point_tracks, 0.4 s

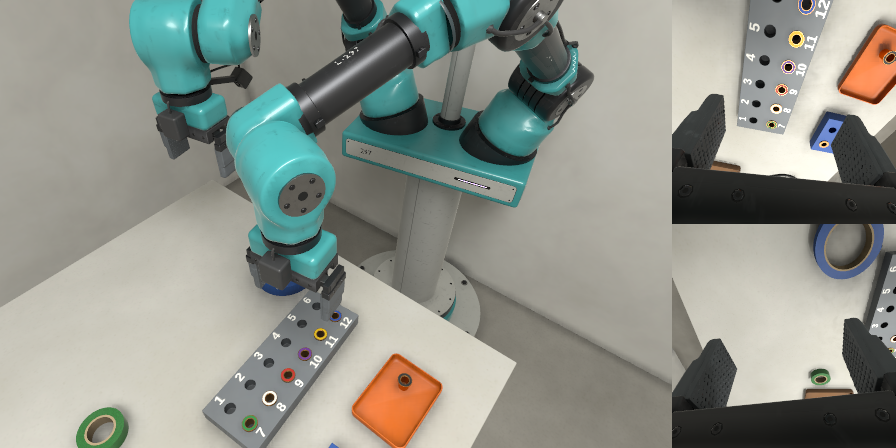R -210 -108 673, 0 72 69, 88 33 -34, 94. L -51 85 563, 0 72 69, 87 35 -36, 94. Camera 632, 0 -72 -69
0: (183.4, 83.0, 0.590)
1: (175.2, 145.4, 0.692)
2: (231.0, 165.0, 0.653)
10: (289.8, 221.9, 0.480)
11: (333.4, 305.2, 0.543)
12: (261.7, 270.6, 0.584)

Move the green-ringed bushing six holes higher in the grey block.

done
